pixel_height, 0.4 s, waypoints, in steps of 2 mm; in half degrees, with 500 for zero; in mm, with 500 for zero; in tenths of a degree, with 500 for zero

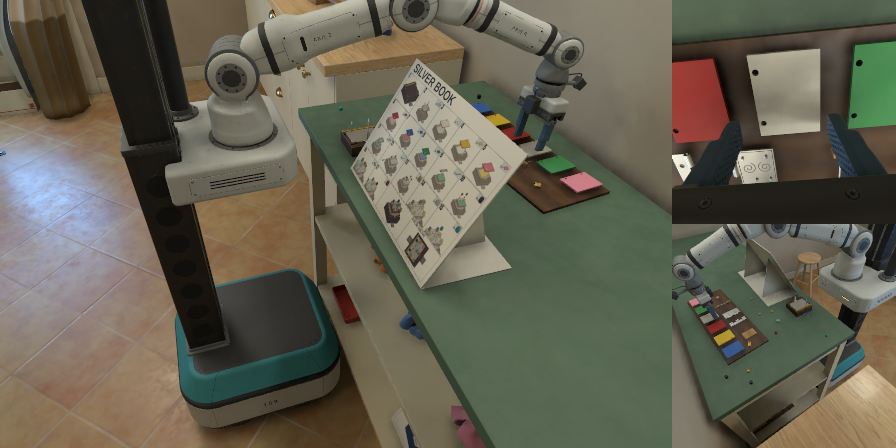R 488 607 1056, -9 99 -5, 39 -1 -92, 69. Base. Camera 1506, 0 64 77, 100 1 0

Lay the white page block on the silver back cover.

R528145440500500499497
